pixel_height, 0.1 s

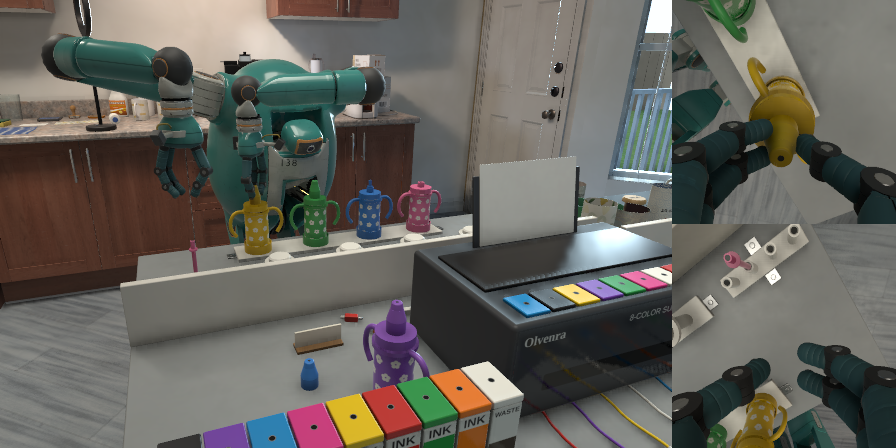R -302 263 914, 0 100 0, -98 0 20, 20, tips 0 -19 145, 12 18 146, -12 17 146. L -200 322 1108, 1 100 0, -18 0 -98, 15, tips 0 16 145, 12 -16 146, -12 -16 146. Base. Camera 491, 0 35 94, 100 0 0

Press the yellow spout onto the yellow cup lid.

R185189227500500500501t500500500i500500500m500500500 L253196152500500500485t500485493i500511496m500511496
